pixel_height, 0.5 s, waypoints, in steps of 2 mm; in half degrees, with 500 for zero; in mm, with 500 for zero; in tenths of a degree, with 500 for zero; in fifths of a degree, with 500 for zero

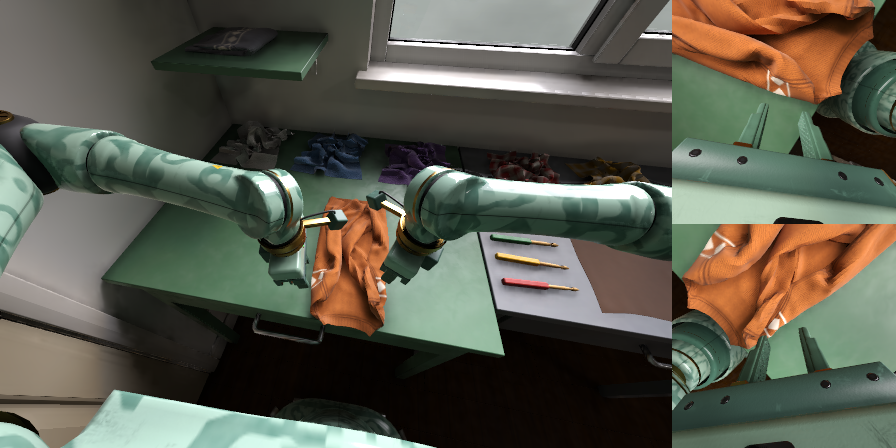R 111 415 215, -9 99 9, 53 -3 84, 39. L -64 422 211, 11 99 5, 5 4 -100, 40. Base. Head 8 52. Camera 1266, 0 79 61, 100 0 0

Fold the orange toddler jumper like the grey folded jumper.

R387297416503464499500 L311291415503516498500 B500500500 E500499
